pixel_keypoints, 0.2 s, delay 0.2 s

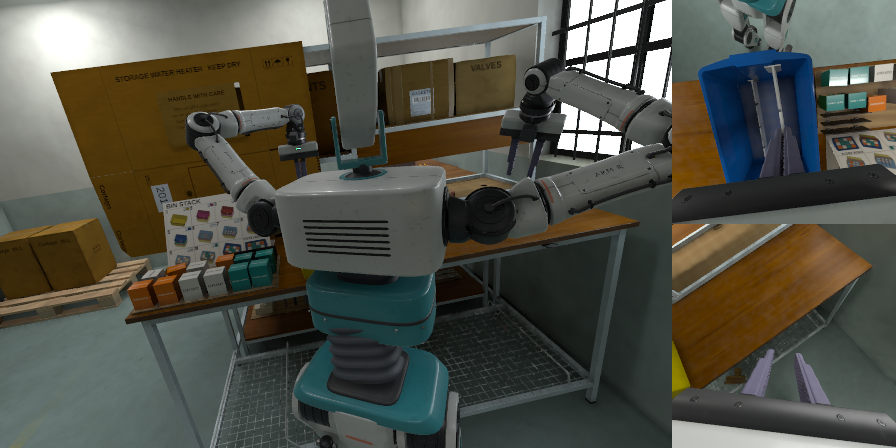R 505 -145 871, 21 67 71, 82 27 -50, 38. L -111 -114 1119, 11 94 33, -98 17 -13, 2. Base. Camera 1430, -14 -93 -33

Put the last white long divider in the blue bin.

R691363499670417500694423500 L466402503470454504473453502
